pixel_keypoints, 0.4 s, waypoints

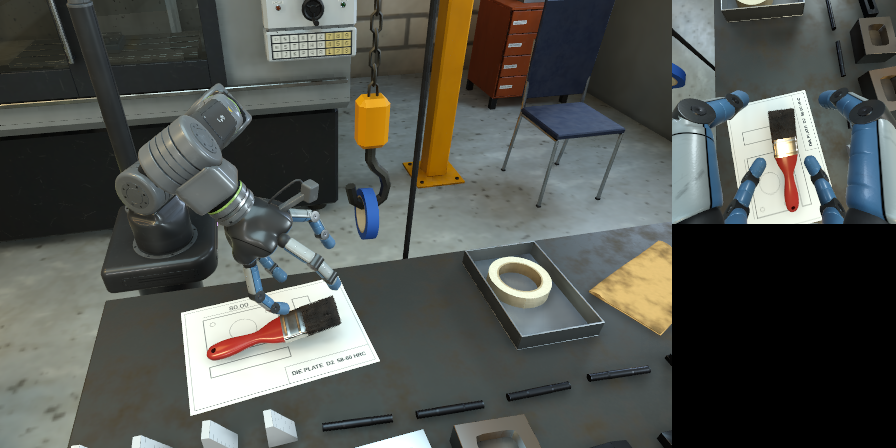R -46 76 700, 56 63 54, -52 77 -37, 103, tips 0 -62 146, 62 0 147, -6 57 147, -57 11 146. Camera 1608, 0 -80 -60

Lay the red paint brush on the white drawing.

R417488483493514486447618483t500500500i500500499m506505500r495489500
